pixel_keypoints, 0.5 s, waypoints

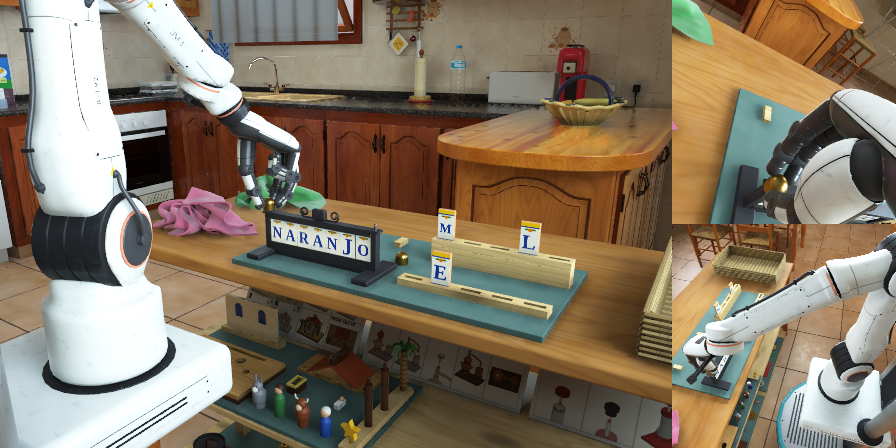R -142 -54 1209, 0 95 30, 80 -19 58, 16, tips 21 46 176, 33 83 178, 8 83 178, -15 61 79, -31 60 72. Camera 425, -1 -96 -29

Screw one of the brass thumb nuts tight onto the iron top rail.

R430376501428461511437462490t502512497i499495498m500494497r500500500l501500500
